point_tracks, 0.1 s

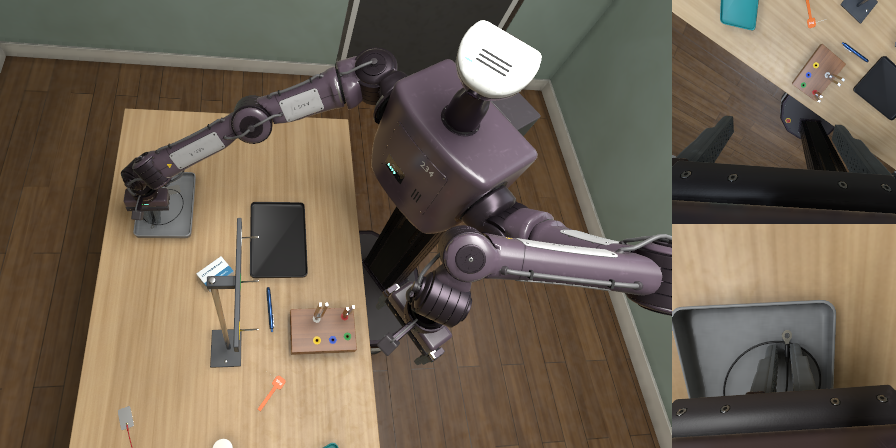R -538 -15 1353, -14 55 82, -98 3 -18, 14. L 121 199 850, -16 43 89, -56 -78 28, 110. Base. Camera 1298, 16 -43 -89
0: (144.7, 193.4, 1.254)
1: (158.9, 217.7, 1.356)
2: (146.9, 218.0, 1.350)
10: (421.4, 313.4, 0.743)
11: (379.7, 301.0, 0.868)
12: (421.8, 360.3, 0.831)
base: (0.000, 0.000, 0.000)

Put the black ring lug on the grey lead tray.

0: (144.1, 192.6, 1.251)
1: (158.3, 217.0, 1.353)
2: (146.3, 217.3, 1.347)
10: (421.5, 313.4, 0.743)
11: (379.8, 301.1, 0.868)
12: (421.9, 360.4, 0.831)
